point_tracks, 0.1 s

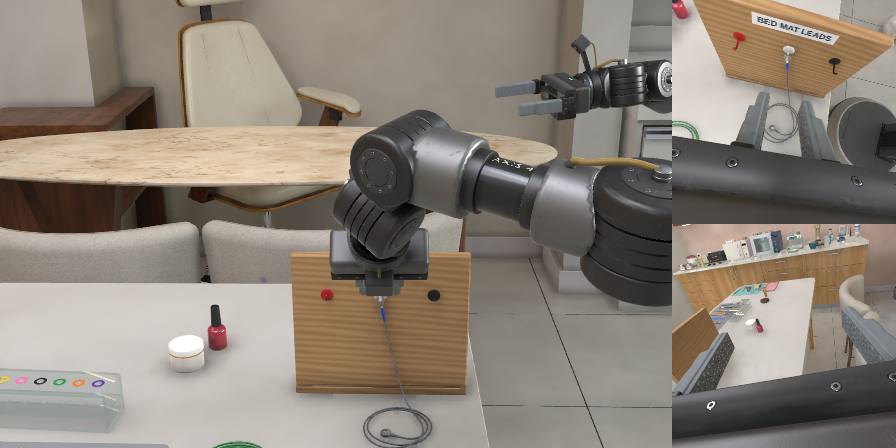R 316 -221 1504, -98 14 -11, -16 -40 90, 110. L 55 75 1056, 5 42 91, 100 0 -6, 30. Camera 679, -2 -93 -36
0: (576.4, 90.6, 1.518)
1: (525.7, 109.1, 1.445)
2: (500.1, 89.7, 1.563)
10: (378.1, 245.2, 0.948)
11: (398.8, 283.0, 1.055)
12: (358.8, 283.1, 1.058)

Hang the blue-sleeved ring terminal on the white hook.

done
